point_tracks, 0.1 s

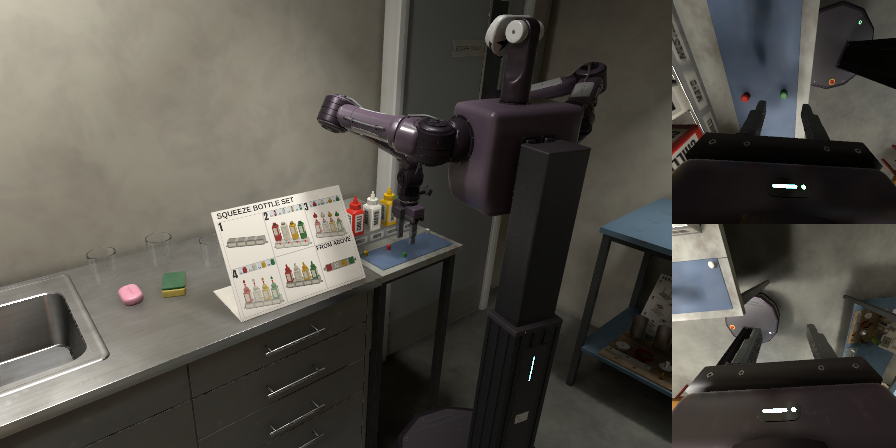R 543 -157 1767, -1 92 39, 79 -23 57, 64. L 232 44 1617, -1 92 39, 53 34 -78, 50. Base. Camera 751, 1 -92 -39
0: (489.0, 147.5, 1.720)
1: (477.2, 182.0, 1.743)
2: (491.5, 177.8, 1.791)
10: (407.3, 202.3, 1.570)
11: (411.6, 240.0, 1.590)
12: (398.1, 232.4, 1.645)
base: (0.000, 0.000, 0.000)

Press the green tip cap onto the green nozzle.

0: (489.0, 147.5, 1.720)
1: (477.2, 182.0, 1.743)
2: (491.6, 177.8, 1.791)
10: (407.4, 202.2, 1.571)
11: (411.7, 239.9, 1.590)
12: (398.1, 232.3, 1.645)
